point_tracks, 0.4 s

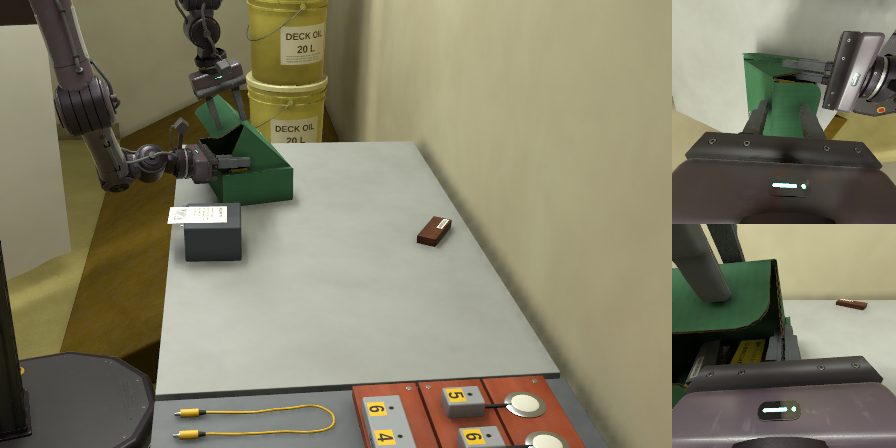R -205 -140 1855, 92 -6 38, 37 40 -84, 2. L -235 -233 1849, 22 83 50, -91 37 -21, 45. Base. Camera 776, 3 -90 -43
0: (189.3, 161.6, 1.809)
1: (241.4, 158.4, 1.864)
2: (244.1, 161.7, 1.845)
10: (213.1, 67.8, 1.789)
11: (215.3, 123.0, 1.843)
12: (242.8, 113.0, 1.856)
base: (0.000, 0.000, 0.000)

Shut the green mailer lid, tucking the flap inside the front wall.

0: (189.4, 161.0, 1.809)
1: (241.6, 158.3, 1.863)
2: (244.1, 161.3, 1.846)
10: (216.6, 78.4, 1.803)
11: (224.8, 131.5, 1.860)
12: (246.9, 121.6, 1.870)
